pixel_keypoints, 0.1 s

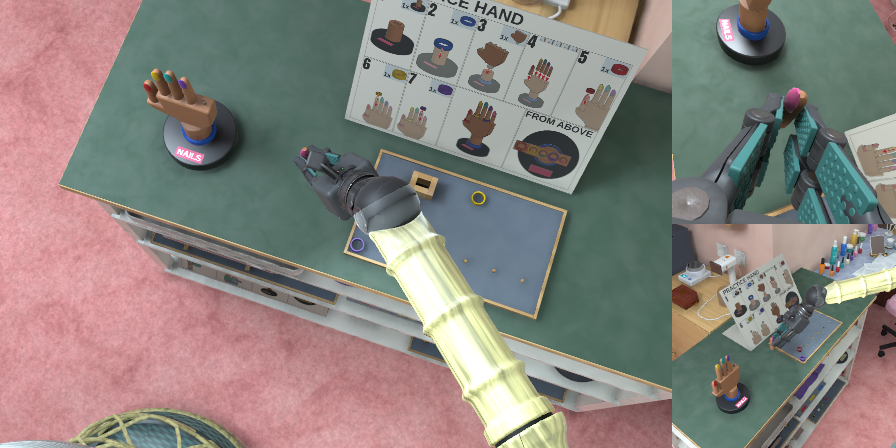R -33 -90 1254, -43 -30 85, 75 -64 16, 13. Camera 1343, 0 -27 -96

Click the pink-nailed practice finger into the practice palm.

R482415492444395493456379492
